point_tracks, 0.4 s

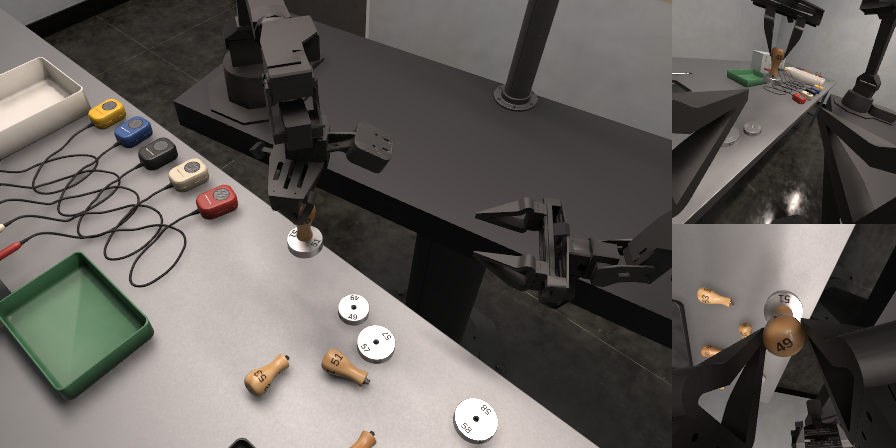R -45 -20 744, 2 65 76, 16 -75 64, 33. L 197 17 747, -98 -15 14, 20 -75 63, 66. Camera 756, -1 -65 -76
0: (294.8, 139.6, 0.653)
1: (297.6, 223.3, 0.727)
2: (305.5, 194.1, 0.761)
10: (574.8, 250.1, 0.730)
11: (483.1, 212.3, 0.774)
12: (480.6, 261.4, 0.719)

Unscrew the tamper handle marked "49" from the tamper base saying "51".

0: (292.3, 158.8, 0.659)
1: (285.7, 231.9, 0.742)
2: (312.4, 217.4, 0.758)
10: (593.6, 251.5, 0.728)
11: (500.6, 213.4, 0.771)
12: (499.5, 262.9, 0.717)
